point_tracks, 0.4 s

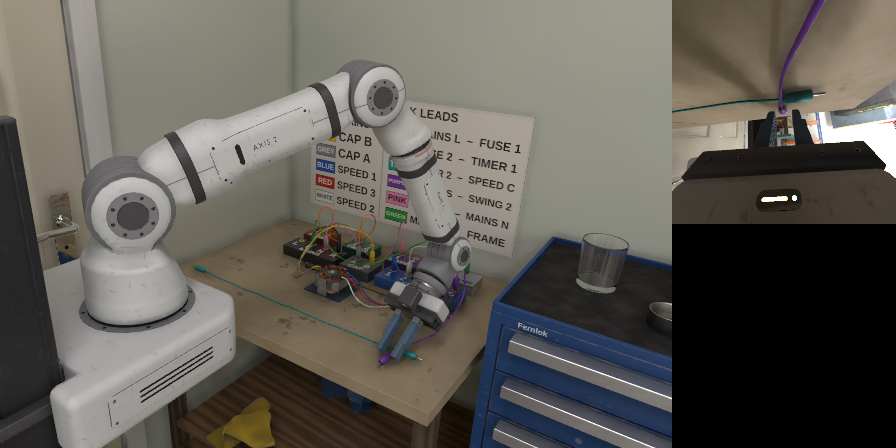R 100 231 1005, -54 79 -28, 72 27 -64, 23. Base. Camera 602, 3 -93 -36
0: (421.5, 294.4, 1.039)
1: (380.1, 343.2, 1.019)
2: (398.3, 352.8, 0.992)
base: (0.000, 0.000, 0.000)

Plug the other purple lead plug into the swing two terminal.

0: (420.6, 298.5, 1.041)
1: (379.2, 347.3, 1.021)
2: (397.4, 357.0, 0.993)
